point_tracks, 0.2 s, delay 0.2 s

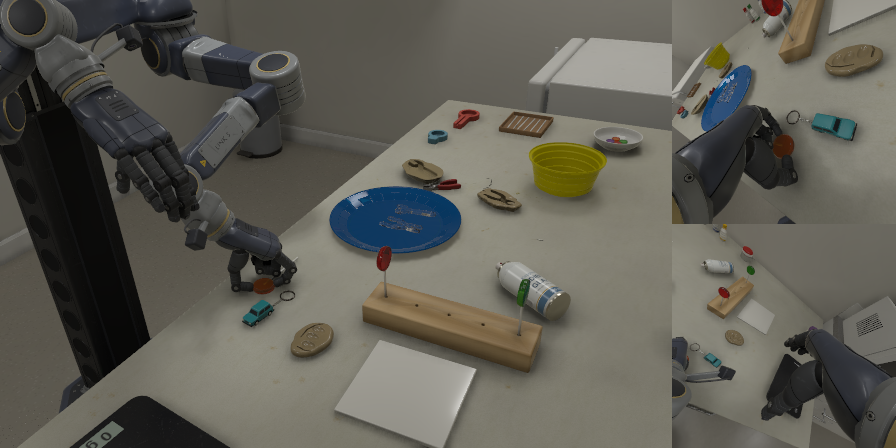R -231 -38 766, 5 86 51, 85 23 -47, 96, tips 15 -12 123, 21 106 124, 4 106 125, -13 107 122, -28 104 102. L -125 114 1046, 6 86 51, -98 14 -12, 20, tips 17 -23 106, 17 -71 107, 6 -45 63, -10 -43 56, -22 -42 51. Camera 1421, -5 -86 -51
0: (132.9, 102.8, 0.705)
1: (122.5, 184.2, 0.793)
2: (187.5, 203.1, 0.739)
3: (0.015, -0.012, 0.123)
4: (0.021, 0.106, 0.124)
5: (0.004, 0.106, 0.125)
6: (-0.013, 0.107, 0.122)
7: (-0.028, 0.104, 0.102)
10: (254.3, 229.7, 0.986)
11: (251.6, 290.5, 1.044)
12: (274.4, 286.9, 1.049)
13: (0.017, -0.023, 0.106)
14: (0.017, -0.071, 0.107)
15: (0.006, -0.045, 0.063)
16: (-0.010, -0.043, 0.056)
17: (-0.022, -0.042, 0.051)

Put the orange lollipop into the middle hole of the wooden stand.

0: (133.0, 102.8, 0.705)
1: (122.6, 184.2, 0.793)
2: (187.5, 203.0, 0.739)
10: (254.0, 228.7, 0.986)
11: (255.5, 288.9, 1.045)
12: (269.8, 286.7, 1.048)
13: (0.017, -0.030, 0.104)
14: (0.018, -0.064, 0.105)
16: (-0.011, -0.043, 0.056)
